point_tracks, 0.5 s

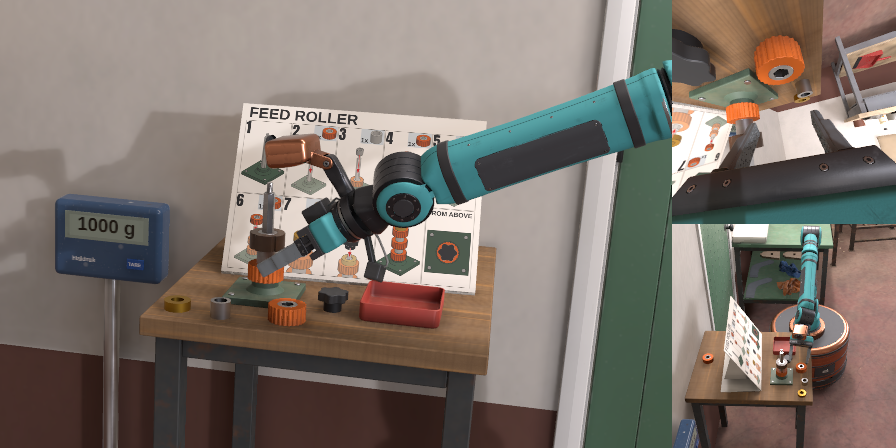R -85 54 1587, -80 45 39, -33 21 -92, 72. Base. Camera 528, 6 -97 -24
0: (342.7, 222.4, 1.541)
1: (288.4, 252.1, 1.630)
2: (264.8, 267.2, 1.545)
base: (0.000, 0.000, 0.000)

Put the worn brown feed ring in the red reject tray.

0: (338.6, 194.9, 1.612)
1: (286.9, 225.0, 1.702)
2: (264.2, 238.1, 1.617)
